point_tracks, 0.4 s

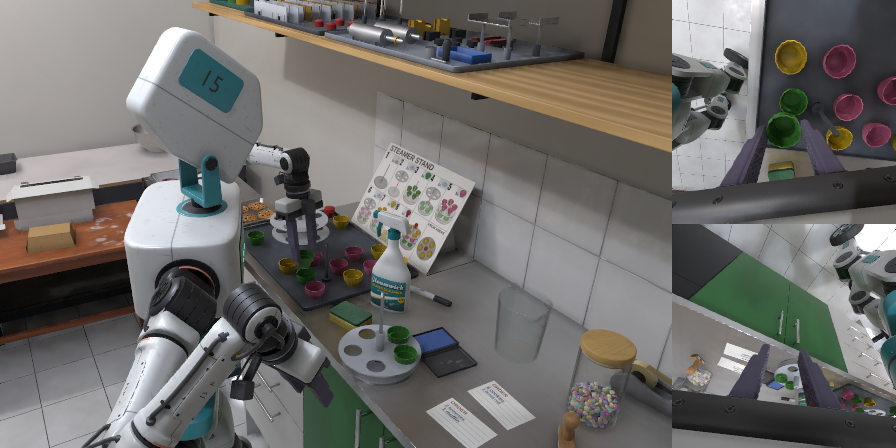R -38 274 966, 28 61 74, -81 -27 52, 44. L -85 80 1592, 8 93 35, 68 -31 66, 51. Base. Camera 878, 2 -90 -43
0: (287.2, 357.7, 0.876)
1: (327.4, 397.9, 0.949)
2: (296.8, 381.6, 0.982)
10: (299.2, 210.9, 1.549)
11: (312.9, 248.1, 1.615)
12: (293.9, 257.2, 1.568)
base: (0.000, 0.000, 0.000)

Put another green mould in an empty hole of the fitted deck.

0: (287.2, 357.9, 0.876)
1: (327.5, 398.0, 0.949)
2: (296.9, 381.7, 0.982)
10: (318.6, 223.0, 1.475)
11: (331.5, 262.1, 1.538)
12: (314.0, 271.1, 1.494)
